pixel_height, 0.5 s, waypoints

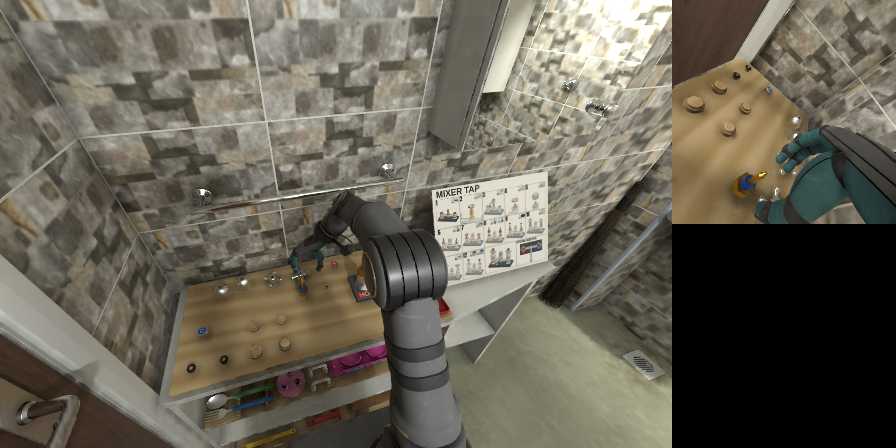R -76 549 486, 0 100 -1, -100 0 -7, 42, tips 12 12 104, 20 67 105, 5 67 105. Camera 668, 0 63 78, 100 0 0

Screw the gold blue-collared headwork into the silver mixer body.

R302284052501478500501t500500501i500500500m500500500
